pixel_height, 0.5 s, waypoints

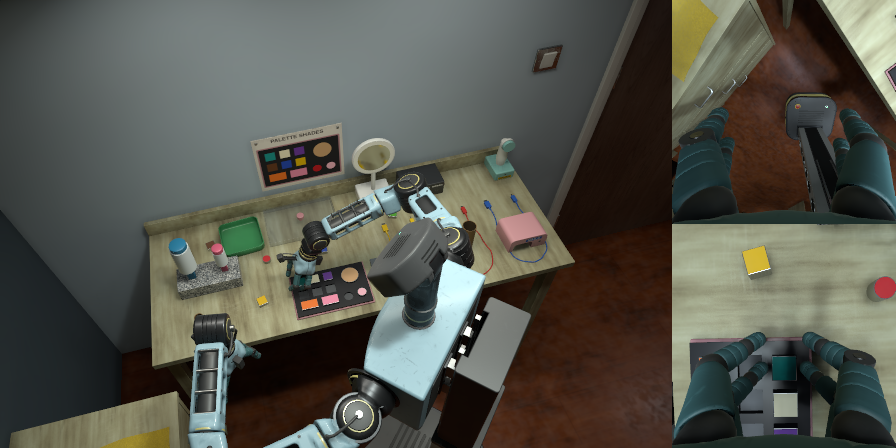R -206 1406 917, -37 92 -8, -22 0 98, 37, tips 19 -27 131, 19 27 131, -19 26 131, -19 -26 131. L -308 1192 518, 0 100 0, 52 0 86, 112, tips 19 66 131, 19 -66 131, -19 -66 131, -19 66 131. Base. Camera 1440, -4 78 63, 100 5 0

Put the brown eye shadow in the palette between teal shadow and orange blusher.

R301274078500498500499t500500500i500500500m500501500r500500500 L234373248500500500500
